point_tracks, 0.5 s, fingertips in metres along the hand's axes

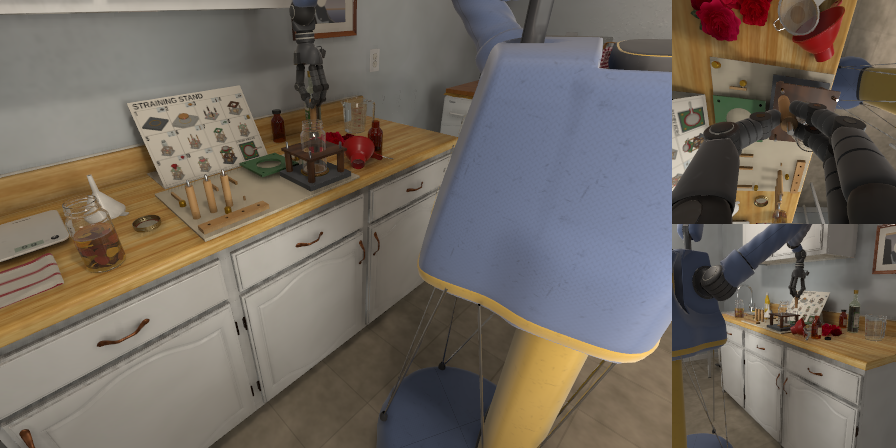R -83 -418 1201, 7 87 48, 72 28 -63, 8, tips 0 -14 176, 15 16 178, -15 17 178. Base. Camera 1426, -2 -85 -52
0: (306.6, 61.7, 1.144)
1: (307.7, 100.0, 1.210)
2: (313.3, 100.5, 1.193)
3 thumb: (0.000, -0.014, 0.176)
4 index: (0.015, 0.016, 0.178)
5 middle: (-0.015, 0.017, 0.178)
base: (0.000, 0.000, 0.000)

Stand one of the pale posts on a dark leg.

0: (307.8, 64.2, 1.154)
1: (309.8, 102.2, 1.217)
2: (313.7, 102.6, 1.204)
3 thumb: (0.000, 0.004, 0.168)
4 index: (0.015, 0.003, 0.173)
5 middle: (-0.015, 0.002, 0.172)
